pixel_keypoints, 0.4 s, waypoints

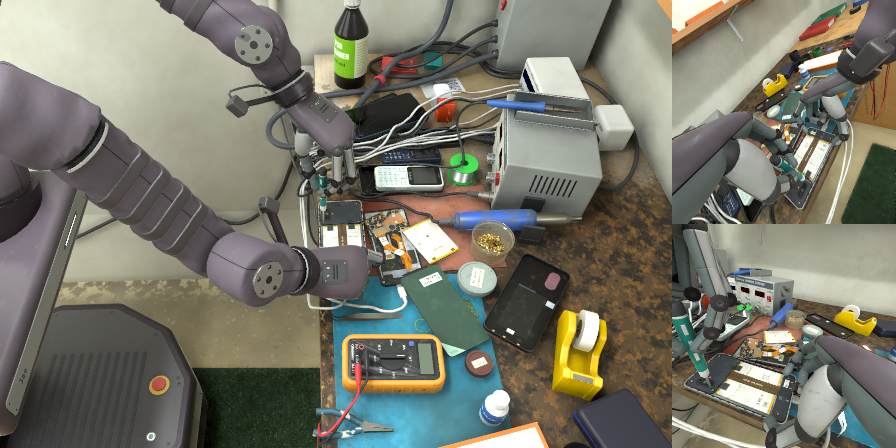R 8 68 914, 3 15 99, 100 -7 -2, 39, tips 15 4 134, 15 81 134, 7 35 80, -9 32 70, -22 32 62. L -23 -61 908, -1 69 73, -87 -36 32, 3, tips 15 -33 139, 24 -49 140, 7 -53 141, -9 -29 61, -22 -33 54. Camera 1549, 1 -63 -78

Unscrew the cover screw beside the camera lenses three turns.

R502552502487564502520560502t499500500i499498500m500500500r500500499l500500500 L483353501480441499491444504t501492498i499503499m499506497r500500500l500500500
